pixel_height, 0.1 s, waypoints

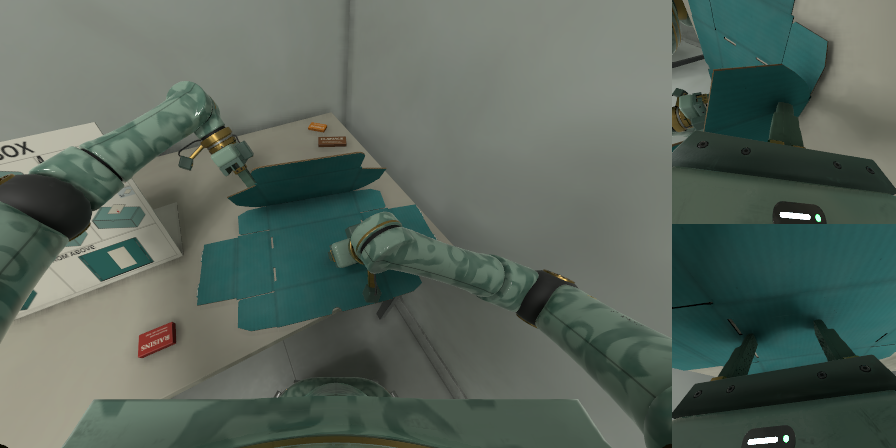R 33 469 260, -17 88 44, -93 0 -36, 80. L -192 405 385, 45 83 -34, -25 48 84, 0. Base. Head 0 54. Camera 487, 0 81 58, 100 0 0

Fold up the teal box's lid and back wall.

R348251008498499502499 L261201042502500501500 B500500500 E503498
